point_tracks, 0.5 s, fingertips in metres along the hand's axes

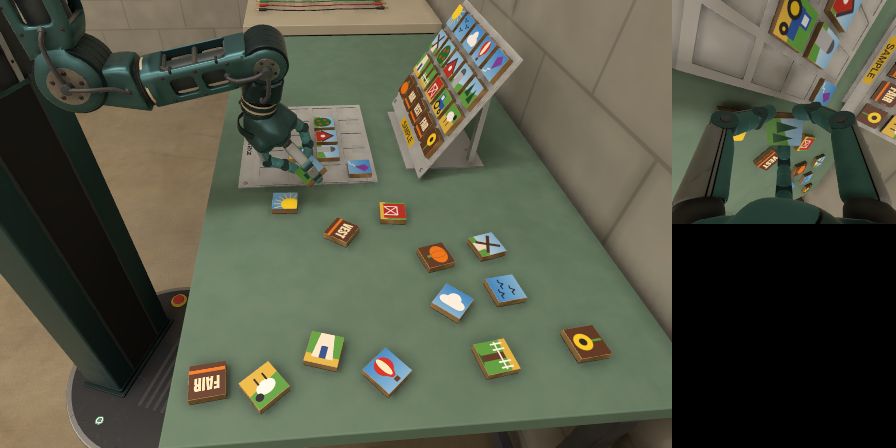R -64 -117 832, 45 47 76, 89 -32 -33, 44, tips 0 -20 152, 18 10 152, -44 25 154. Base. Camera 1378, 1 -72 -69
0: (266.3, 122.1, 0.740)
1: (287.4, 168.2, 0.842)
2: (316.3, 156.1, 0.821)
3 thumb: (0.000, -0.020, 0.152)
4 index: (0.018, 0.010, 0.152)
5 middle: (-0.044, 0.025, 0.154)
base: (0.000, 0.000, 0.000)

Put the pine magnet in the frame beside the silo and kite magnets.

0: (321.8, 104.7, 0.797)
1: (317.3, 148.3, 0.902)
2: (338.9, 153.9, 0.887)
3 thumb: (0.000, -0.018, 0.151)
4 index: (0.016, 0.009, 0.151)
5 middle: (-0.037, 0.021, 0.154)
